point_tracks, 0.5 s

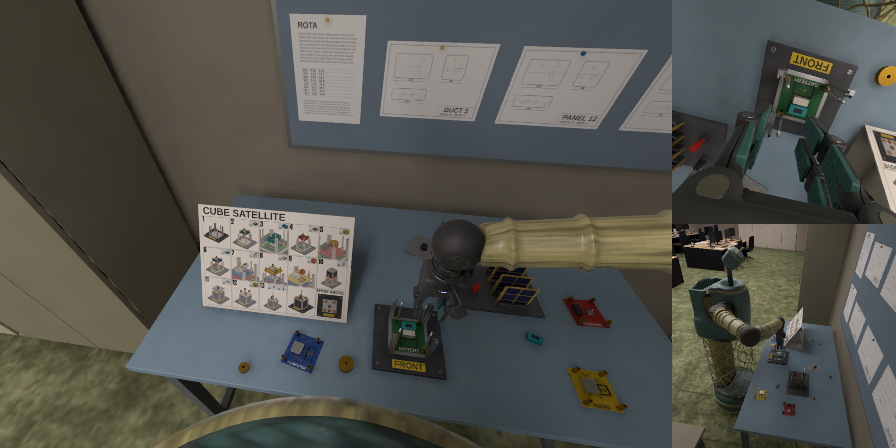R 217 191 656, 3 67 74, -98 -10 14, 41. Base. Camera 745, 0 -73 -68
0: (441.2, 277.9, 0.568)
1: (442.3, 307.4, 0.652)
2: (415.1, 303.6, 0.660)
base: (0.000, 0.000, 0.000)

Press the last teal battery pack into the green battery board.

0: (496.4, 281.3, 0.587)
1: (495.6, 312.2, 0.666)
2: (458.9, 303.5, 0.684)
base: (0.000, 0.000, 0.001)
